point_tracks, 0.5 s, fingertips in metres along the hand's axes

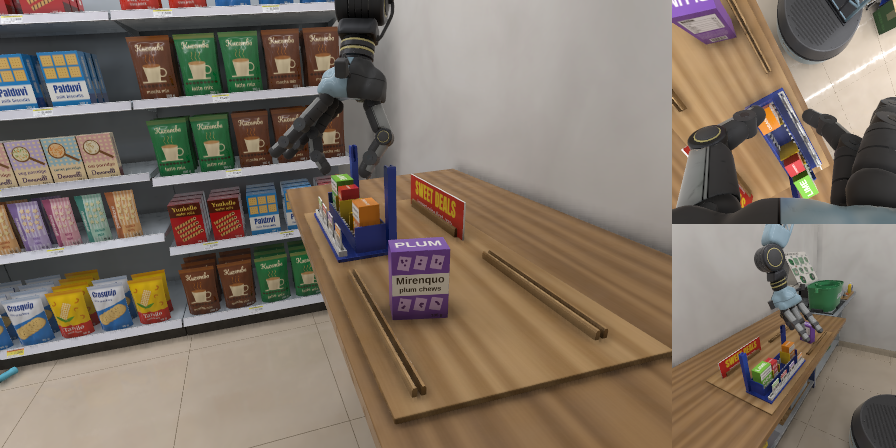R 16 -107 671, -11 99 11, -95 -13 29, 50, tips 0 -38 176, 30 122 159, 0 36 178, -30 125 157. Camera 1126, -7 -93 -36
0: (351.7, 93.3, 0.658)
1: (363.4, 164.5, 0.661)
2: (325.5, 161.0, 0.681)
3 thumb: (0.000, -0.038, 0.176)
4 index: (0.030, 0.122, 0.159)
5 middle: (0.000, 0.036, 0.178)
6 ring: (-0.030, 0.125, 0.157)

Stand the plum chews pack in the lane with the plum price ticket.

0: (398.1, 81.4, 0.541)
1: (394.8, 169.4, 0.540)
2: (361.8, 159.2, 0.598)
3 thumb: (0.000, -0.041, 0.176)
4 index: (0.030, 0.126, 0.155)
5 middle: (0.000, 0.039, 0.178)
6 ring: (-0.030, 0.124, 0.158)
